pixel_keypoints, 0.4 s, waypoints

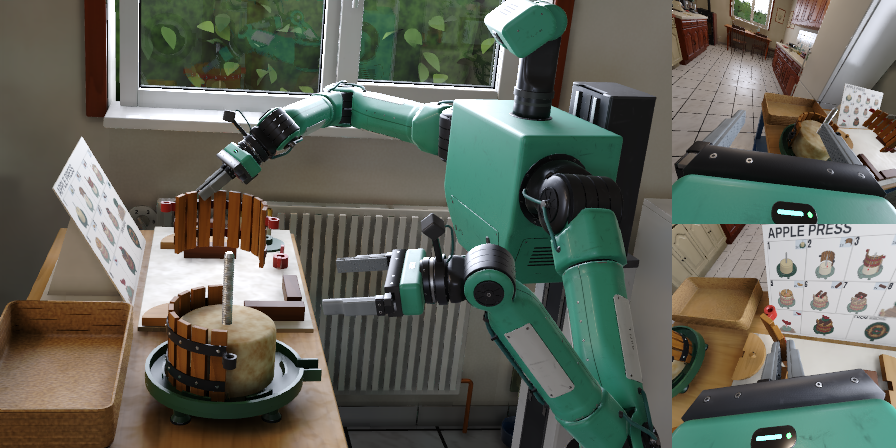R -278 -67 1911, -74 65 -13, -43 -32 84, 9. L 4 86 1272, -98 7 20, 16 -42 89, 110. Base. Camera 801, 7 -94 -32

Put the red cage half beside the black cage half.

R442396410392450429393445428 L586584499 B500500500
